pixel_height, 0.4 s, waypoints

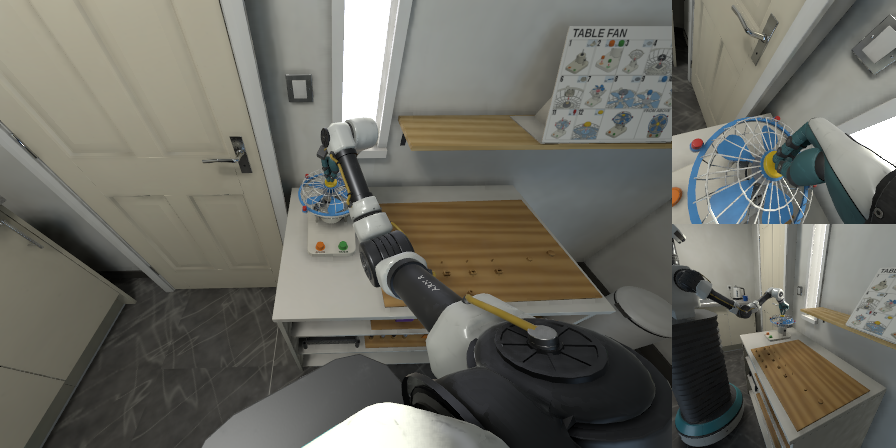R -13 483 642, -1 100 2, -58 -2 81, 0, tips 15 43 124, 23 49 125, 6 49 124, -10 41 57, -21 40 52. Base. Head -26 47. Camera 706, 0 74 67, 100 -1 0

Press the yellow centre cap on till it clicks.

R330173241498500499502t500489501i501514501m501516501r500500502l500499502 B500500500
